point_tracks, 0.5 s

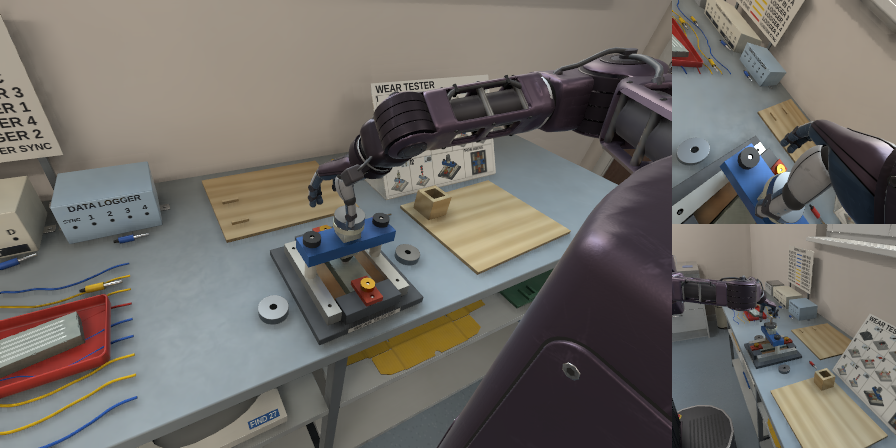R -6 -22 570, -7 79 61, -68 -48 54, 69, tips 13 -1 105, 20 80 105, 5 79 106, -8 34 53, -18 33 48. Base. Camera 514, 7 -79 -61
0: (337.1, 142.1, 0.497)
1: (350.7, 222.9, 0.546)
2: (314.1, 197.9, 0.594)
3: (0.013, -0.001, 0.105)
4: (0.020, 0.080, 0.105)
5: (0.005, 0.079, 0.106)
6: (-0.008, 0.034, 0.053)
7: (-0.018, 0.033, 0.048)
base: (0.000, 0.000, 0.000)

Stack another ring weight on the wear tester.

0: (275.7, 209.0, 0.499)
1: (297.3, 282.0, 0.551)
2: (260.8, 255.3, 0.593)
3: (0.013, -0.002, 0.105)
4: (0.020, 0.081, 0.105)
6: (-0.008, 0.034, 0.055)
7: (-0.017, 0.032, 0.050)
base: (0.000, 0.000, -0.001)
